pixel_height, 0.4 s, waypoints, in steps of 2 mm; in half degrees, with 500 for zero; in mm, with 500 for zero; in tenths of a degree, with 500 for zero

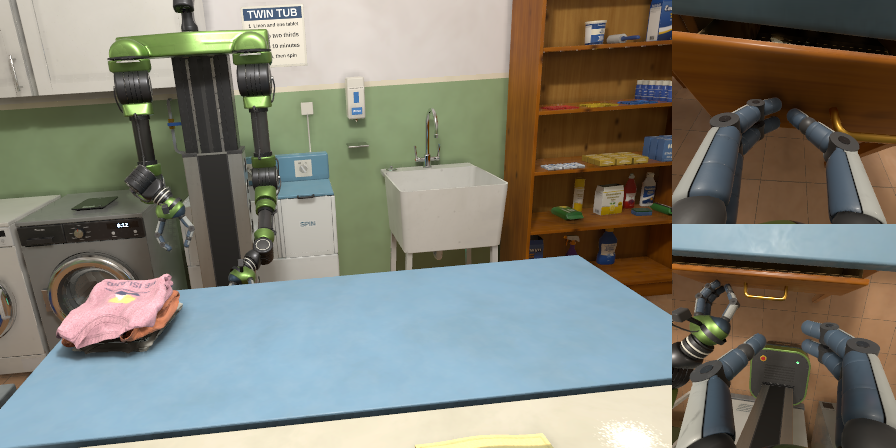R -542 507 1445, 13 95 -29, -96 5 -27, 39, tips 0 -29 145, 12 27 146, -12 27 146. L -347 699 1382, 8 45 -89, -100 0 -9, 6, tips 0 12 146, 12 -11 147, -12 -11 147. Base. Camera 1458, -2 31 95, 100 6 0

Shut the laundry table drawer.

R176244476500500500499t500500500i500500500m500500500 L240305379501500500501t500500500i500498501m500500500 B500500500
